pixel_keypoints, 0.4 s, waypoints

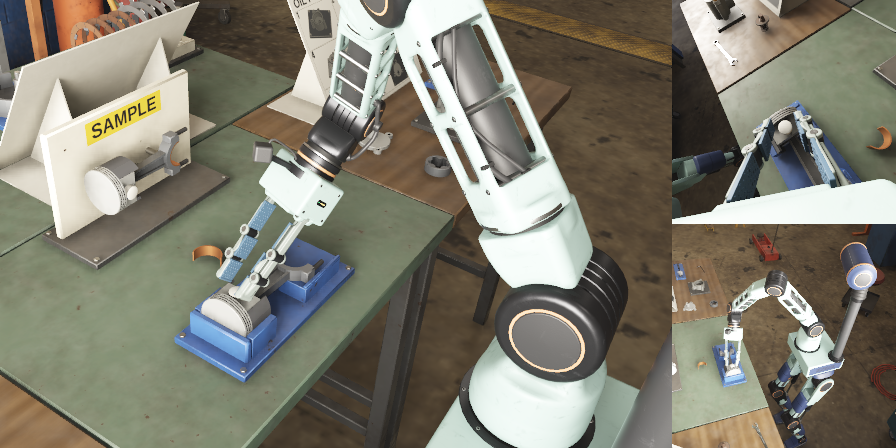R -134 73 1020, -56 82 11, -61 -50 61, 38. Base. Camera 788, 9 -80 -59

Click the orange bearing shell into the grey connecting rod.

R444453495398567503386532509 B500500500
